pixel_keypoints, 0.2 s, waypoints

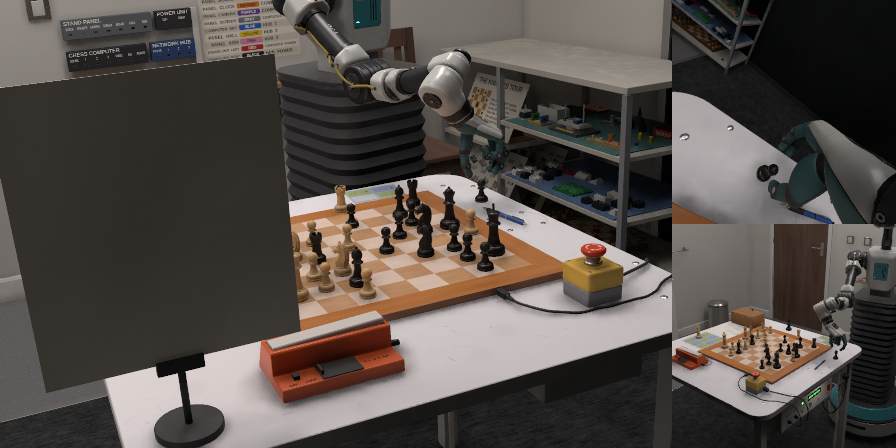R 319 -119 1835, 7 94 34, 93 -18 33, 44, tips 15 17 124, 24 76 125, 6 76 125, -10 40 66, -21 39 60. Base. Camera 591, -7 -94 -33

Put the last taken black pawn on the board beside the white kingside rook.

R642343501631427502653419500t500505500i500495500m500496500r500500500l500500500
